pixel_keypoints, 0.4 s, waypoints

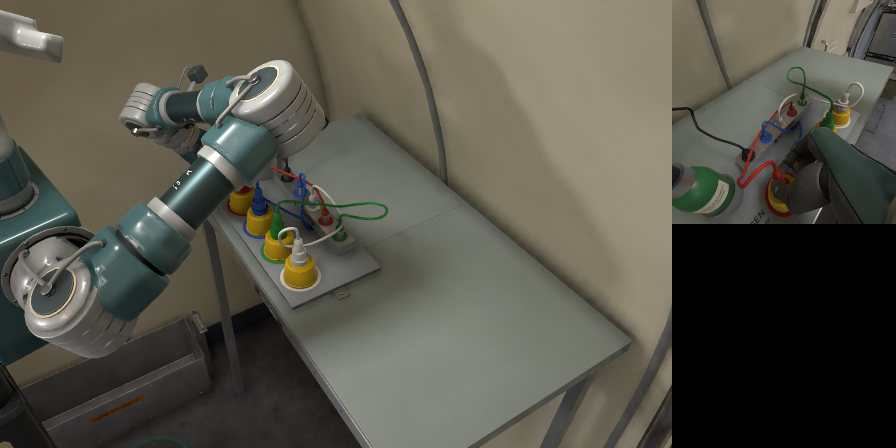R -182 -107 1141, 19 18 96, 80 54 -26, 2, tips 16 35 124, 16 59 124, 7 46 62, -10 43 56, -20 38 54. Base. Camera 794, 0 -74 -67

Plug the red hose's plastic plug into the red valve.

R382388501403413500410419501t501511497i502490497m500500500r499500500l501500500 B500500500
